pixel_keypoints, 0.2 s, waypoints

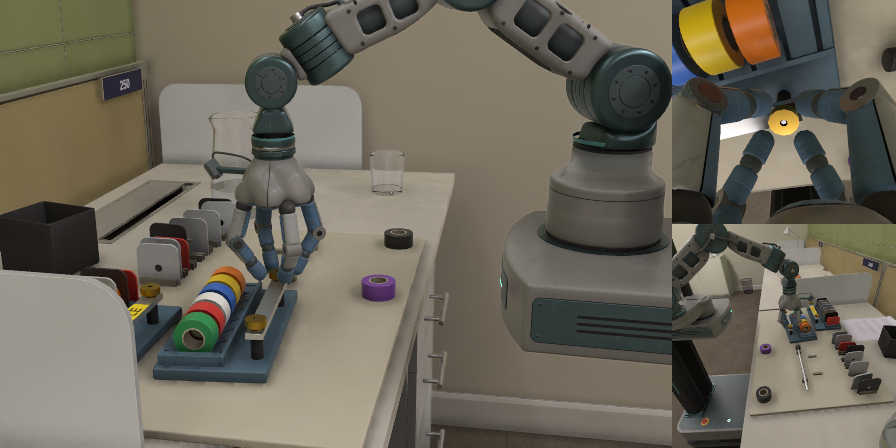R -82 59 1174, 1 96 29, 92 -13 38, 34, tips 0 -26 157, 26 0 157, 0 26 157, -26 0 157. Base. Camera 480, -1 -96 -29

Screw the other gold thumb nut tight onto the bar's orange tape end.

R438434499424563494458551504t500499500i500500500m500501500r499500500
